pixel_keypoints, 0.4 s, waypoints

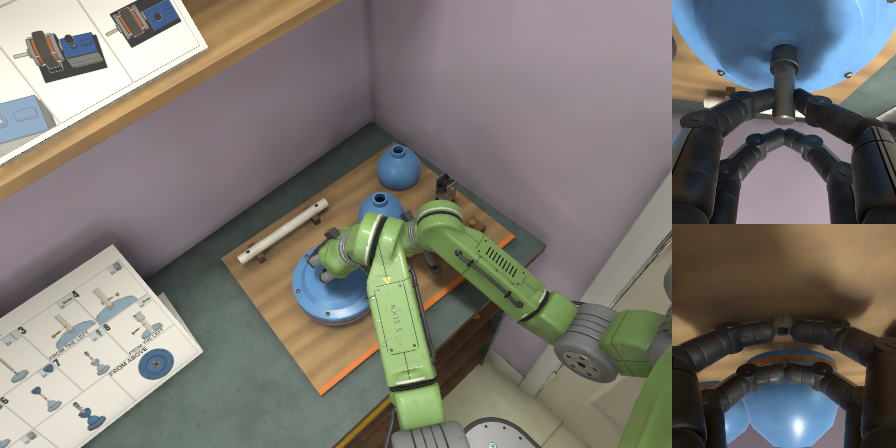R 150 40 1069, -13 14 98, -87 45 -18, 10, tips 18 -13 130, 18 13 130, -18 6 130, -18 -6 130. L -20 66 933, -34 16 93, -66 66 -35, 6, tips 19 11 145, 18 -11 145, -18 -4 145, -18 5 145. Base. Camera 1786, -12 -56 -82

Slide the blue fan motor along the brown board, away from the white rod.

R582502477569510479562516480t500502499i500497499m500497499r500503499 L511534492486549495492539492t500473483i500538474m500538470r500462471 B500500500
